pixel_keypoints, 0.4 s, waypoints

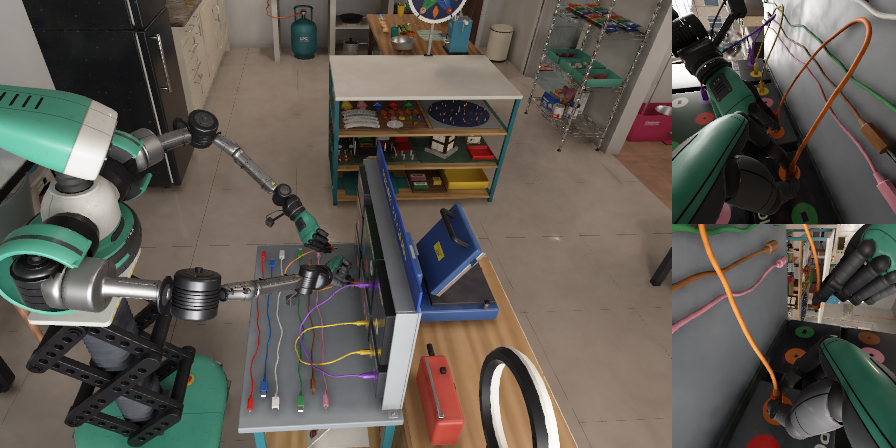R 45 175 1374, 76 43 49, -14 -62 77, 1, tips 18 35 124, 16 57 126, 7 45 63, -10 43 56, -22 42 51. L -28 75 1463, 76 48 44, -7 -62 78, 2, tips 15 -34 124, 16 -58 126, 7 -45 63, -10 -43 56, -22 -42 51. Base. Camera 1840, 2 -78 -62

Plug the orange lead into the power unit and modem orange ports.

R487564496519589499517584494t501532484i507465480m500500500r500501499l500500500 L461507500490532498491536503t501490497i502510497m500500500r500501499l500500500
